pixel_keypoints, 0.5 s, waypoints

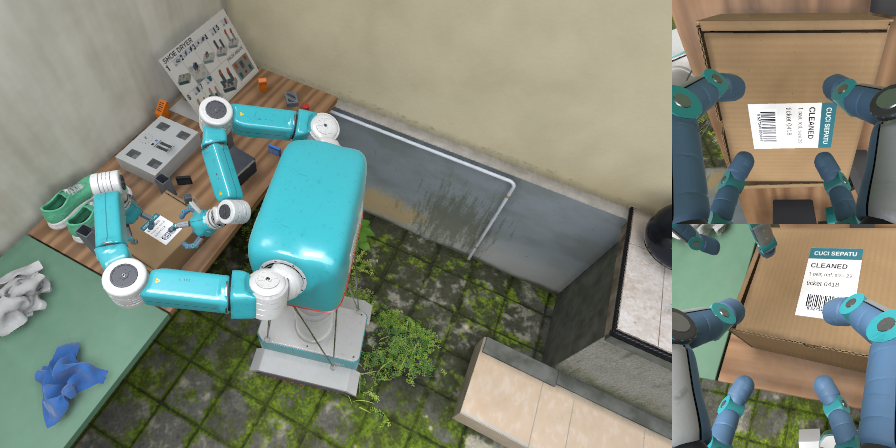R -455 18 1283, -82 24 51, 54 6 84, 70, tips 0 -42 123, 41 0 123, 0 41 123, -41 0 123. L -601 14 1281, -7 54 84, -97 15 -18, 70, tips 0 42 123, 42 0 123, 0 -42 123, -42 0 123. Base. Camera 1314, 5 -55 -83

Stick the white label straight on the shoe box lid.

R375493500335507497362509503t500500500i500500500m500500500r500500500 L270474468268514469303506471t500500500i501500500m500500500r500500500 B500500500
